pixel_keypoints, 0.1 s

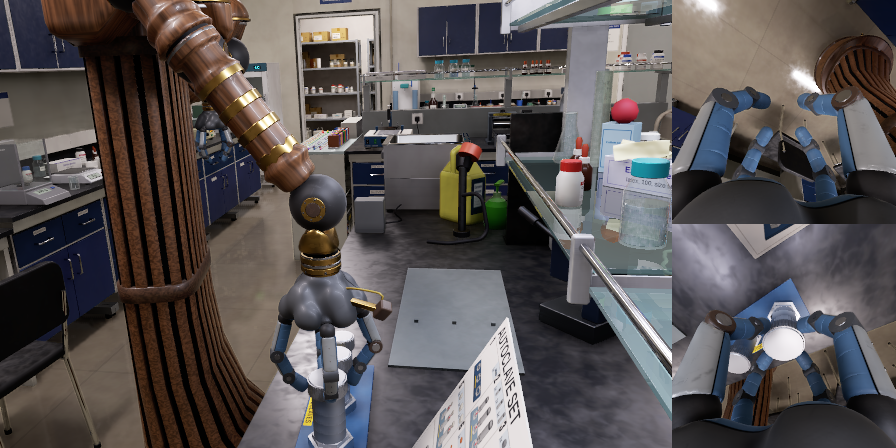R -14 241 872, 4 96 28, -99 7 -10, 58, tips 0 -39 178, 39 -1 178, 1 39 178, -39 1 179. L -469 -260 2161, 4 96 28, 92 7 -38, 60, tips 0 40 179, 39 0 178, 0 -39 178, -39 0 178. Base. Camera 606, -4 -96 -27

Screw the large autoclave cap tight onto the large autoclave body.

R486622500516720506464734492t500499499i501499500m501501499r499501499 L376352500387399501372398499t500500500i500500500m500500500r500500500 B500500500
